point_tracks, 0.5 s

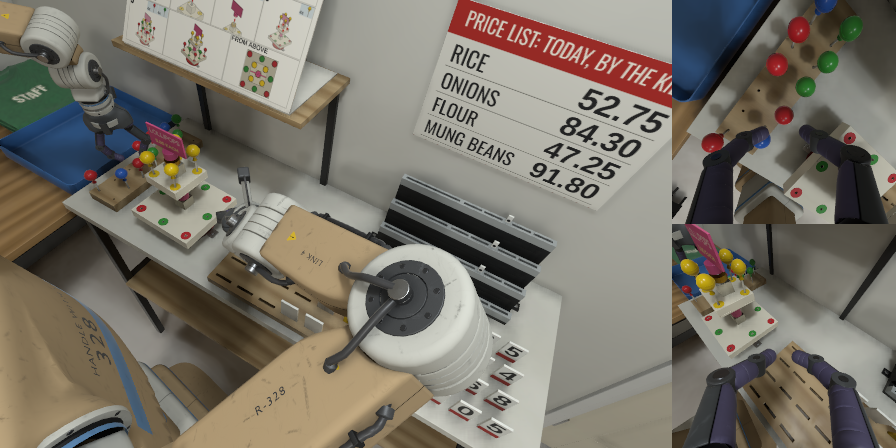R -166 -26 701, -27 -19 94, 96 -13 25, 17, tips 0 -17 146, 0 17 146. L -499 -168 902, -4 52 85, 97 -17 15, 35, tips 0 26 146, 0 -26 146. Base. Camera 1617, 12 -62 -77
0: (250.9, 221.1, 0.588)
1: (237.0, 210.4, 0.697)
2: (257.0, 208.0, 0.706)
3: (0.000, -0.017, 0.146)
4: (0.000, 0.017, 0.146)
10: (105.6, 116.1, 0.800)
11: (141.7, 152.2, 0.906)
12: (117.9, 155.5, 0.898)
13: (0.000, 0.026, 0.146)
14: (0.000, -0.026, 0.146)
base: (0.000, 0.000, 0.000)

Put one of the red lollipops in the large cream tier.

0: (251.1, 221.2, 0.588)
1: (237.1, 210.5, 0.697)
2: (257.2, 208.0, 0.706)
3: (0.000, -0.017, 0.145)
10: (111.1, 121.1, 0.823)
11: (145.4, 155.4, 0.930)
12: (122.1, 158.9, 0.921)
13: (0.000, 0.025, 0.146)
14: (0.000, -0.025, 0.146)
